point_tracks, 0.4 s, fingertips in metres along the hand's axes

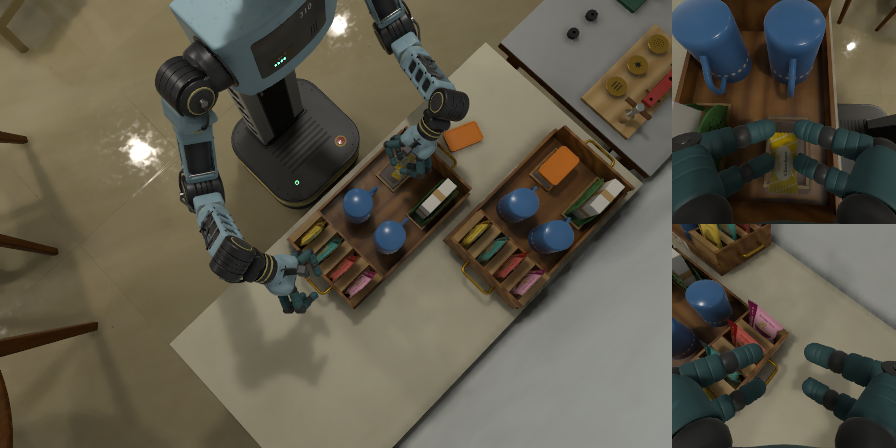R -45 137 1010, 68 33 66, -13 94 -33, 33, tips 19 -25 110, 19 24 109, -19 24 109, -19 -24 109. L 160 -143 1176, -40 55 74, -72 -69 12, 13, tips 19 15 109, 19 -15 109, -19 -16 110, -19 16 110. Base. Camera 2021, -1 -15 -99
0: (272.6, 271.3, 0.931)
1: (316.1, 273.7, 1.019)
2: (312.6, 297.1, 1.002)
3 thumb: (0.019, -0.025, 0.110)
4 index: (0.019, 0.024, 0.109)
5 middle: (-0.019, 0.024, 0.109)
6 ring: (-0.019, -0.024, 0.109)
10: (423.0, 135.1, 1.087)
11: (392.8, 162.9, 1.178)
12: (402.4, 171.6, 1.174)
13 thumb: (0.019, 0.015, 0.109)
14 index: (0.019, -0.015, 0.109)
15 middle: (-0.019, -0.016, 0.110)
16 ring: (-0.019, 0.016, 0.110)
base: (0.000, 0.000, 0.000)

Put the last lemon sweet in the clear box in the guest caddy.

0: (272.8, 271.2, 0.931)
1: (316.3, 273.6, 1.019)
2: (312.8, 297.0, 1.002)
3 thumb: (0.019, -0.024, 0.110)
5 middle: (-0.019, 0.025, 0.109)
6 ring: (-0.019, -0.025, 0.109)
10: (417.8, 139.5, 1.115)
11: (388.4, 165.5, 1.207)
12: (397.4, 174.3, 1.203)
15 middle: (-0.019, -0.007, 0.104)
16 ring: (-0.019, 0.007, 0.104)
